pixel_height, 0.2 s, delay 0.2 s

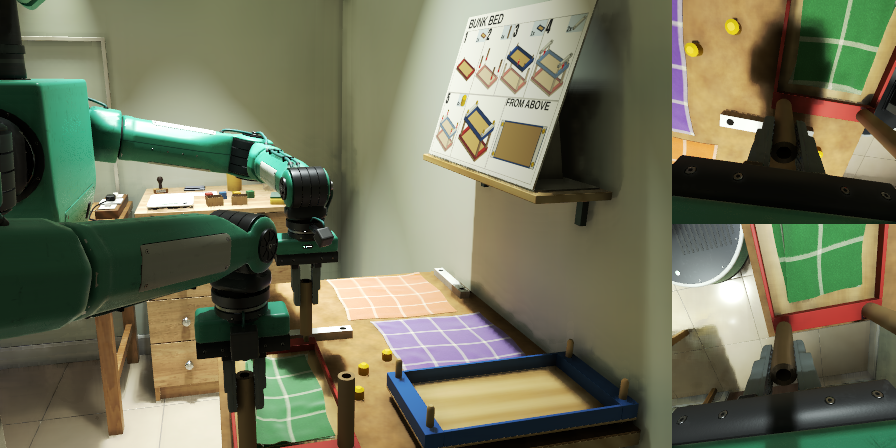R -113 400 622, 0 100 0, 98 0 22, 22. L -54 401 957, -1 100 0, -98 0 -22, 22. Base. Camera 518, 0 26 96, 100 0 0

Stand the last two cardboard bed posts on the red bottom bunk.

R245404109500500500479 L305301106500500500478
